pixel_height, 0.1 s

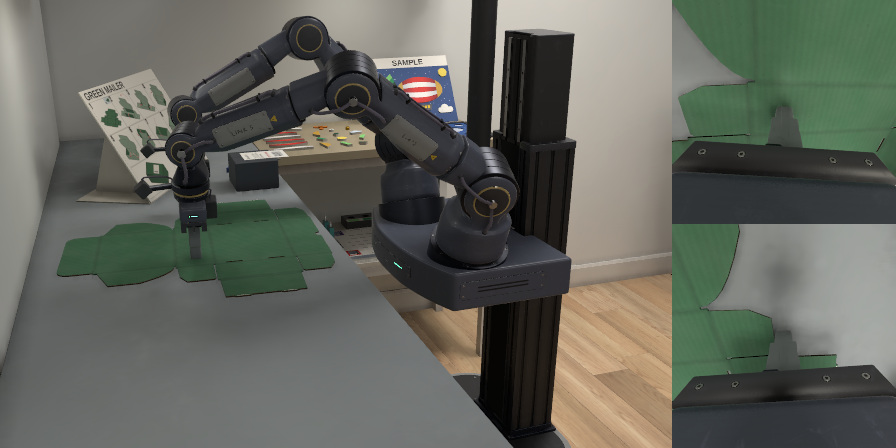R -333 518 1608, 0 100 -1, -21 1 98, 0. L -278 515 1340, -4 99 17, -20 -17 96, 0. Base. Camera 530, 0 33 95, 100 2 0

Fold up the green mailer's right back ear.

R192210013500500500501 L195255005500500500501 B500500500
